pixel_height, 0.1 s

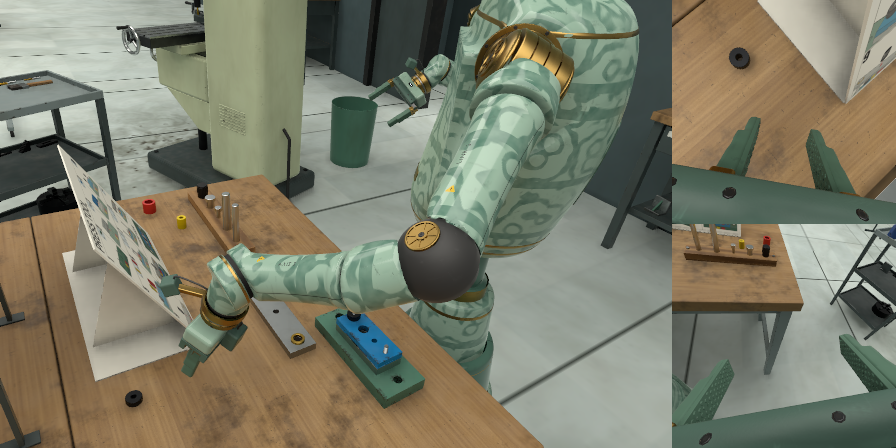R 176 461 1435, -80 57 -20, -47 -37 80, 110. L -175 622 572, -35 93 14, 37 0 93, 49. Base. Camera 699, 4 52 85, 100 -8 0

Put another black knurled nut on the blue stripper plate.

R381108238500500500500 L166366072502475511500 B500500500
